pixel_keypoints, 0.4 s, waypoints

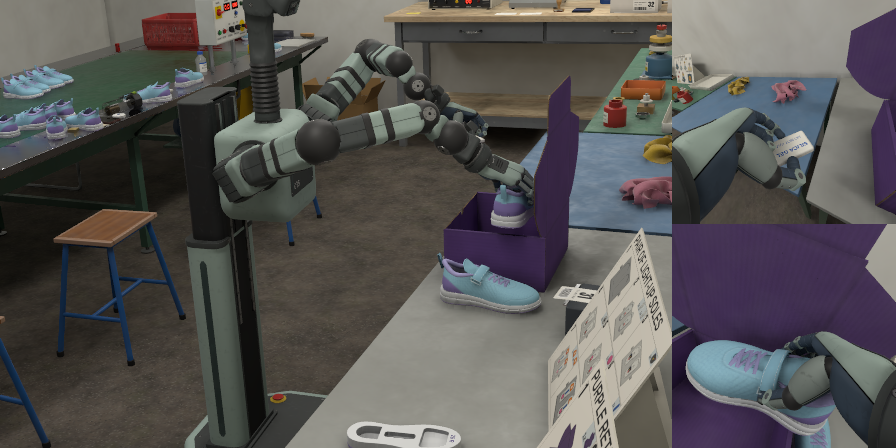R 384 -65 1997, 36 64 68, 85 8 -52, 56, tips 12 6 104, 19 76 106, 3 73 105, -11 74 102. L 351 -211 2373, 31 92 -23, -90 20 -39, 18, tips 13 -16 90, 14 -58 91, 5 -37 56, -8 -35 50. Base. Camera 843, -6 -94 -34

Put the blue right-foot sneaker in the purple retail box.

R678385522675441519701442526t502533493i498481499m500488498r500494500 L621311500631376501642372500t500500499i500502499m500500500r500500500 B500500500
